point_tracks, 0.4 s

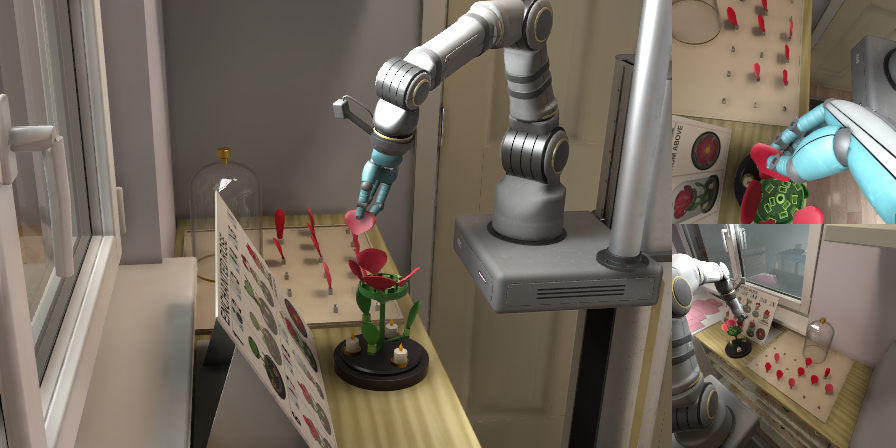R 40 -16 1328, -42 91 -3, 32 18 93, 0, tips 12 35 104, 19 44 105, 3 44 105. Base. Camera 711, 1 -93 -37
0: (393.1, 142.7, 1.332)
1: (358.7, 211.1, 1.318)
2: (362.4, 213.7, 1.337)
3: (0.012, 0.035, 0.104)
4: (0.019, 0.044, 0.105)
5: (0.003, 0.044, 0.105)
base: (0.000, 0.000, 0.000)

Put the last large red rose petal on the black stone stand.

0: (417.2, 144.7, 1.299)
1: (377.6, 213.3, 1.296)
2: (382.9, 215.9, 1.313)
3: (0.013, 0.047, 0.099)
4: (0.018, 0.036, 0.102)
5: (0.004, 0.040, 0.103)
